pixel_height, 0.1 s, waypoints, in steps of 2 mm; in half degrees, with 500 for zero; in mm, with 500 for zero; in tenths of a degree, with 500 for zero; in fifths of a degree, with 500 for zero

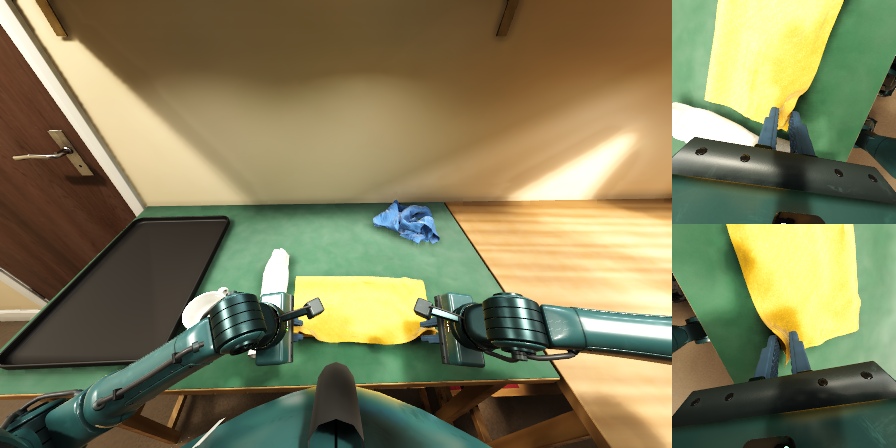R 192 483 226, -19 91 37, 8 -36 93, 16. L -83 485 230, 23 90 38, 7 37 -93, 16. Base. Head 0 40. Camera 1311, 0 64 77, 100 0 0

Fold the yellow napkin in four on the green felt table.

R429337415490498500500 L295335414489503500500 B500500500 E500502
